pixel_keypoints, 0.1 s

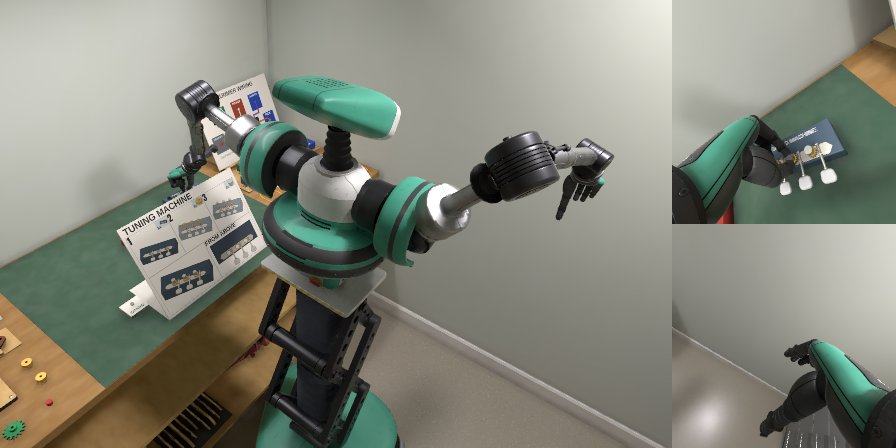R 588 -49 1185, -5 78 62, 60 -48 65, 96, tips 15 -12 123, 21 106 124, 4 106 125, -13 107 122, -28 104 102. L -575 -128 1776, -6 79 61, 88 33 -34, 0, tips 16 -36 124, 17 -58 126, 6 -44 67, -10 -40 59, -21 -40 54. Base. Camera 1092, 5 -78 -62

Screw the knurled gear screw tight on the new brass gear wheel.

R745410500 L345408500352450499349447501t501488496i502516494m500500498r500499498l500500499 B500500500
